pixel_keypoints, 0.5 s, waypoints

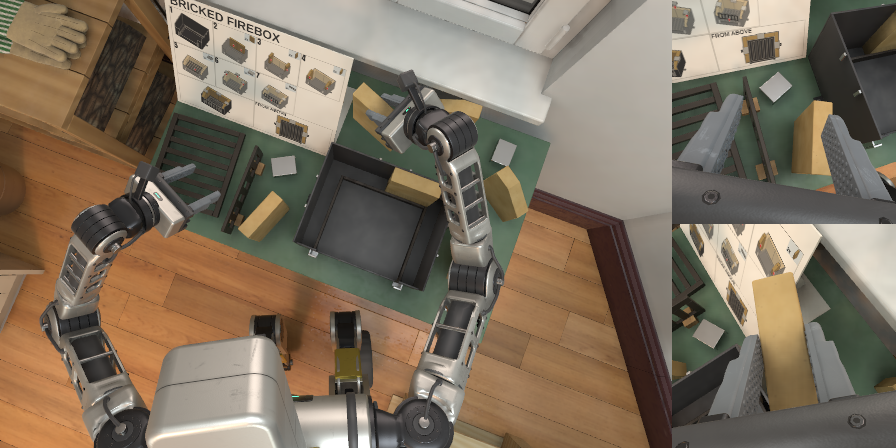R 84 -221 897, -46 -41 79, 69 -73 3, 32. L -251 -75 876, 52 -40 76, 68 73 -8, 60. Base. Camera 1184, -1 -10 -100

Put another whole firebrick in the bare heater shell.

R578401466530395467533380465 L311475499378463499351416499 B500500500
